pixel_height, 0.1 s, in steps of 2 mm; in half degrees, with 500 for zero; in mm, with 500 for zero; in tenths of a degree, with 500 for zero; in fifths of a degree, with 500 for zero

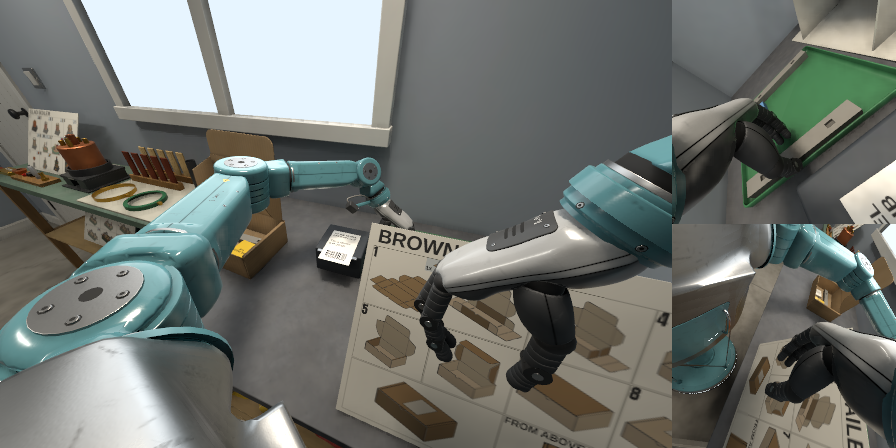R 127 211 93, 12 96 -26, -78 26 58, 40, tips 15 20 125, 21 74 126, 4 75 125. L 159 415 474, 0 100 0, -93 0 36, 35, tips 15 -21 125, 21 -71 125, 4 -71 125. Base. Head 51 35. Camera 1248, 0 58 81, 100 0 0

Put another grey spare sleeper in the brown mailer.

R478357518500500500501t500500500i500501500m500501500 L395247415500500500496t500497500i500502500m500500500 E499500
